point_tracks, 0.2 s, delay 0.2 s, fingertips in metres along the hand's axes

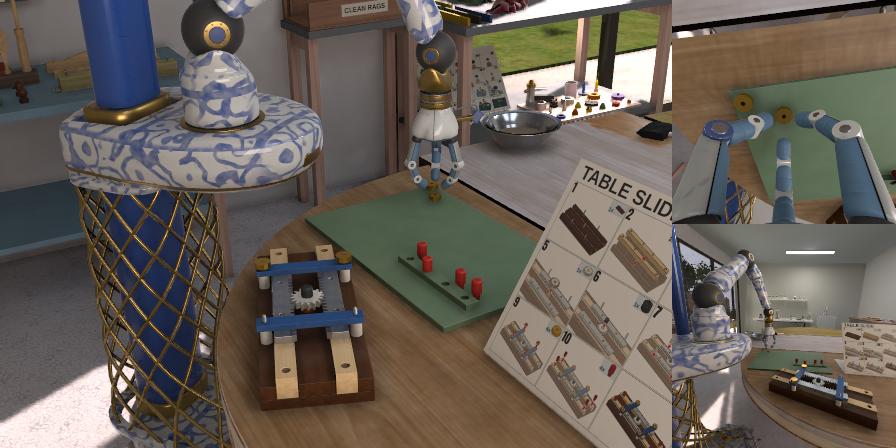R 193 -88 1603, 4 91 42, -17 42 -89, 31, tips 0 -23 146, 21 12 147, -21 11 146. Base. Camera 1426, -4 -90 -42
0: (434.3, 119.5, 1.552)
1: (434.4, 173.4, 1.625)
2: (432.8, 183.1, 1.580)
3 thumb: (0.000, -0.023, 0.146)
4 index: (0.021, 0.012, 0.147)
5 middle: (-0.021, 0.011, 0.146)
base: (0.000, 0.000, 0.000)

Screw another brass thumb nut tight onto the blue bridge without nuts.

0: (434.6, 126.0, 1.558)
1: (434.9, 179.5, 1.631)
2: (433.2, 189.3, 1.586)
3 thumb: (0.000, -0.022, 0.146)
4 index: (0.021, 0.012, 0.146)
5 middle: (-0.020, 0.011, 0.146)
